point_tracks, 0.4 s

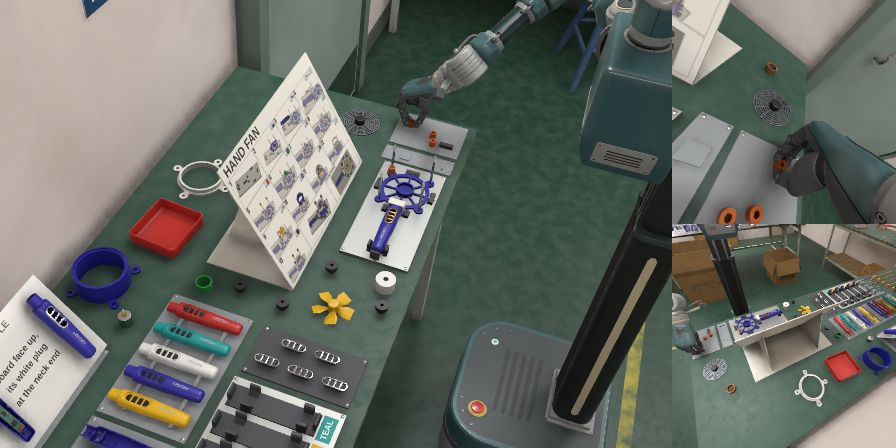R 188 -255 1921, -5 70 72, -86 -40 32, 8, tips 15 34 125, 24 57 126, 6 58 125, -10 40 65, -21 39 59. Base. Camera 1963, 5 -69 -72
0: (417.2, 79.7, 1.835)
1: (416.1, 121.9, 1.916)
2: (406.1, 117.9, 1.925)
3: (0.015, 0.034, 0.125)
4: (0.024, 0.057, 0.126)
5: (0.006, 0.058, 0.125)
6: (-0.010, 0.040, 0.065)
7: (-0.021, 0.039, 0.059)
base: (0.000, 0.000, 0.000)

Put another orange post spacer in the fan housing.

0: (417.9, 70.4, 1.804)
1: (415.3, 113.1, 1.887)
2: (408.0, 110.2, 1.893)
3: (0.016, 0.045, 0.121)
4: (0.023, 0.050, 0.123)
5: (0.006, 0.053, 0.123)
6: (-0.010, 0.040, 0.061)
7: (-0.021, 0.040, 0.054)
